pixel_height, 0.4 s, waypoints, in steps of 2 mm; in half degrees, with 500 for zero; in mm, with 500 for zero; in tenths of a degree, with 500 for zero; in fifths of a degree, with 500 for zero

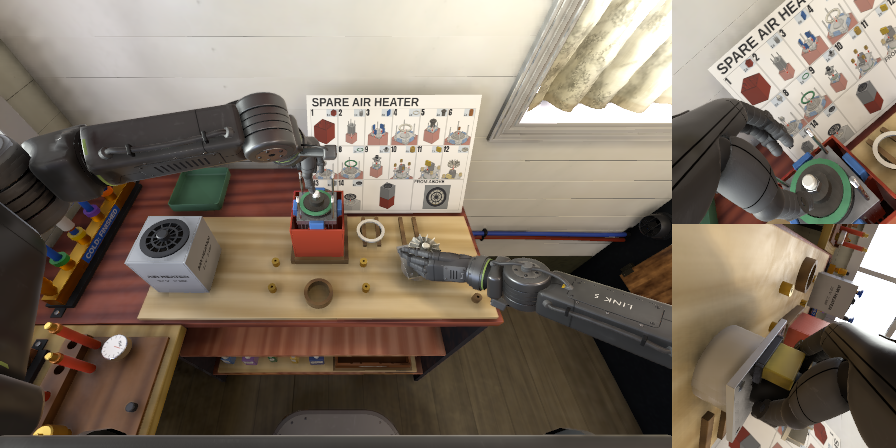R 196 555 337, -20 47 86, -97 6 -25, 33, tips 19 21 106, 18 67 108, 3 66 105, -11 93 102, -24 89 85. L -42 396 414, 14 99 -2, -13 0 -99, 44, tips 12 -11 104, 20 -68 105, 5 -67 105, -8 -34 55, -18 -33 50. Base. Head 0 53. Camera 1429, 0 80 60, 100 0 0

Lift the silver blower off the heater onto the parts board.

R423253437500500500535t493472497i499507500m500522500r500500500l501500501 L314177517500500500501t500500500i500500500m500500500r500500500l500500500 B500500500
